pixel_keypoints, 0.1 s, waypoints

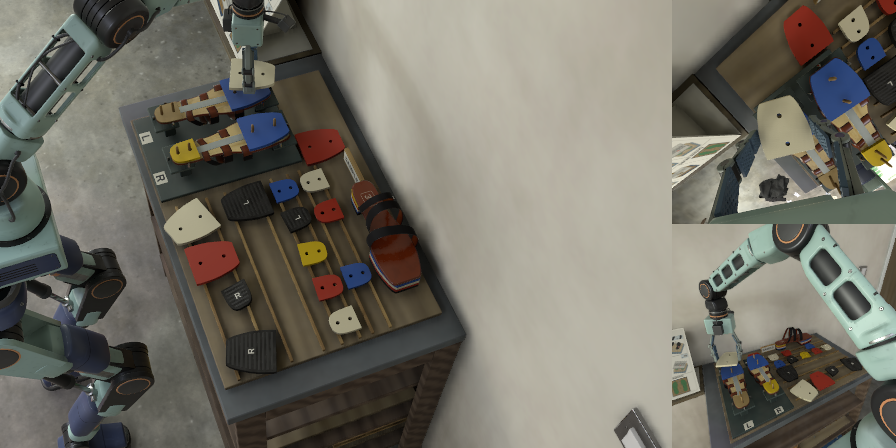R -184 -332 1932, -5 53 85, -1 85 -53, 83. Base. Camera 1612, 5 -53 -84

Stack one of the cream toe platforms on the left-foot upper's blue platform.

R407217501401251499415300503 B500500500
